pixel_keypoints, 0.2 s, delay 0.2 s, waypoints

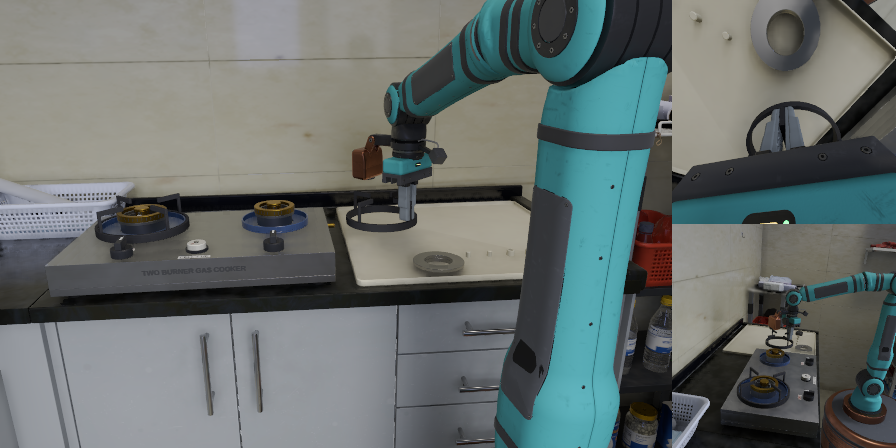R 147 -21 1089, 2 95 30, -67 23 -70, 6. Camera 402, -2 -95 -30

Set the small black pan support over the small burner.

R518345471522433471516436474
